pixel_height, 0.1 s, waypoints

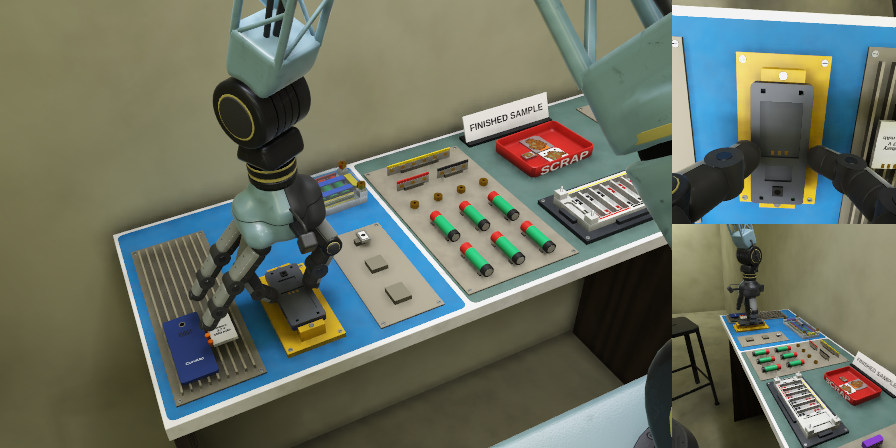R -106 619 656, 0 100 0, -92 0 -40, 36, tips 0 -31 176, 30 121 160, 0 29 178, -30 121 160. Base. Camera 670, -4 62 78, 100 7 0

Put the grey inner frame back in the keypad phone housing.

R288279056500499500502t500498500i500503497m500500500r500503497 B500500500
